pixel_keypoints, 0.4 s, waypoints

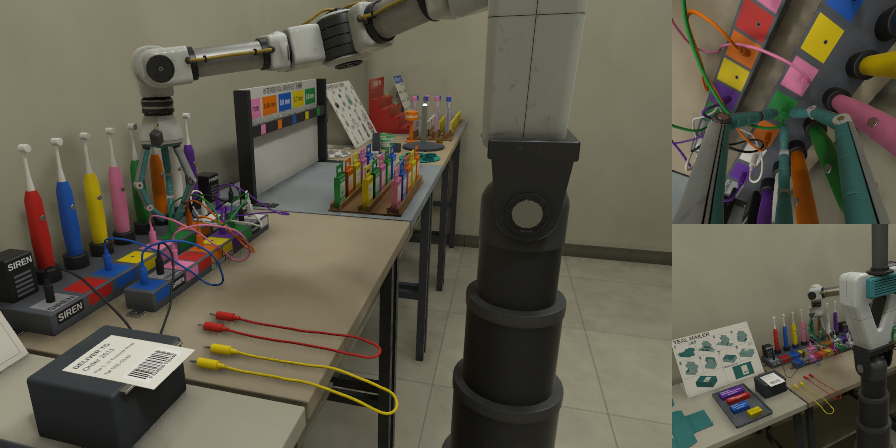R -342 -20 1074, 1 95 32, -95 -9 28, 21, tips 0 -17 200, 14 8 200, -15 9 199. Base. Camera 391, -1 -95 -31

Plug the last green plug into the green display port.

R328398500340485502329484498t500509500i494496500m505497500 B500500500
